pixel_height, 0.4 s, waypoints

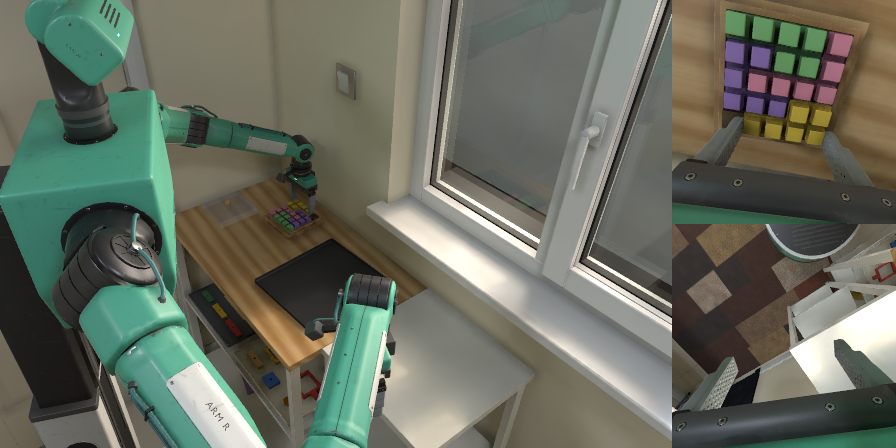R 52 835 639, 0 100 0, -25 0 97, 110. L -114 1082 1554, -1 100 0, -64 0 77, 89. Base. Camera 1129, 0 60 80, 100 0 0

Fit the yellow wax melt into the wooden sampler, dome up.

R365381293500500500500 L302204040501500499497 B500499499
